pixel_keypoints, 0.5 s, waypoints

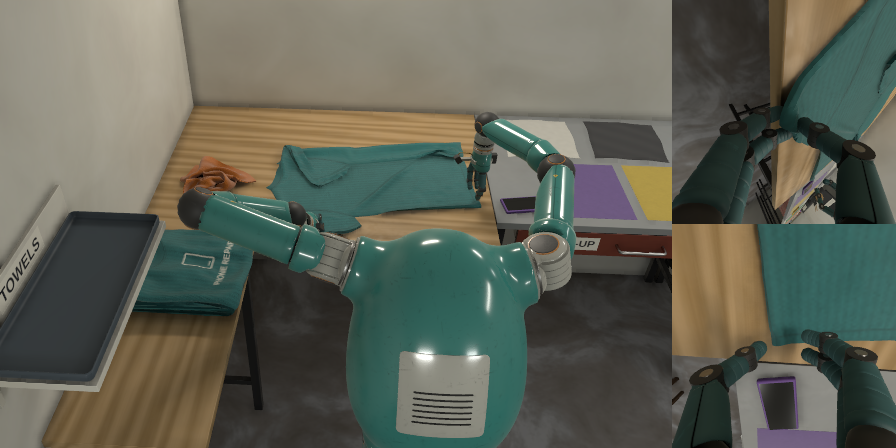R 435 -105 2058, -1 78 63, -7 -63 77, 38, tips 0 -28 146, 12 27 147, -12 27 147. L -43 41 1938, 30 26 92, 4 -96 26, 7, tips 0 23 144, 12 -7 149, -12 3 144. Base. Camera 2074, 0 -78 -63

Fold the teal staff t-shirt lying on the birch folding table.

R643400500t500500500i500500500m500500500 L471497503485508502484517503t500499500i500510495m500500500
